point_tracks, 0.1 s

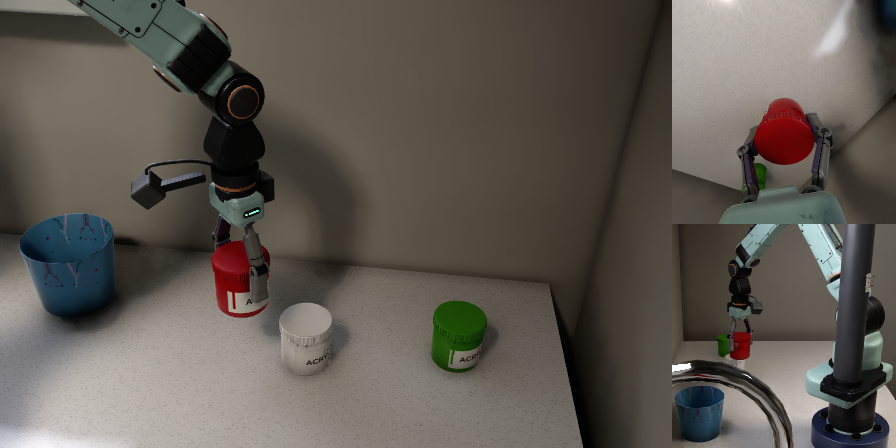R -99 52 742, -3 84 54, -62 -44 65, 56. Camera 1487, 2 -84 -54
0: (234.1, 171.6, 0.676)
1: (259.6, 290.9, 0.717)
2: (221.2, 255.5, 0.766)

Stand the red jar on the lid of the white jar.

0: (289.0, 169.4, 0.682)
1: (308.9, 285.5, 0.726)
2: (272.7, 255.0, 0.769)
